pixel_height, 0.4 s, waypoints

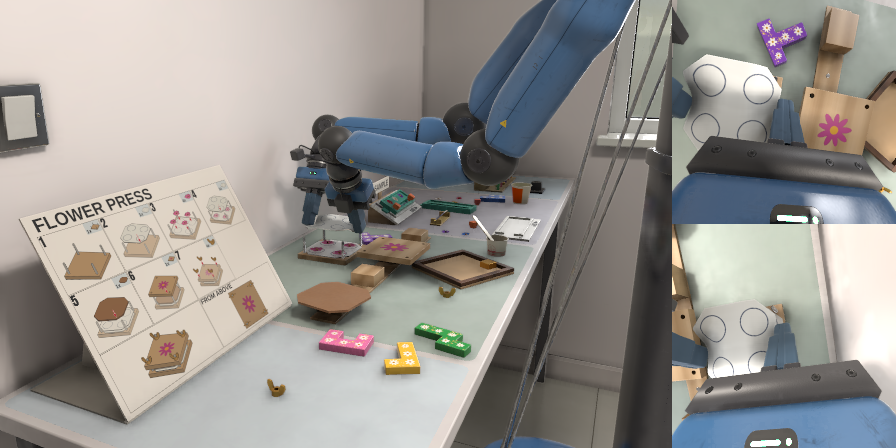R -71 366 1320, -21 88 -42, -89 0 45, 0. L 46 367 1270, 21 88 42, 89 0 -45, 0. Base. Camera 443, 0 27 96, 100 2 0

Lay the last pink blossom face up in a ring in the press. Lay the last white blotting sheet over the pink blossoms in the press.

R307230050500500500500 L359236049500500500501 B500500500
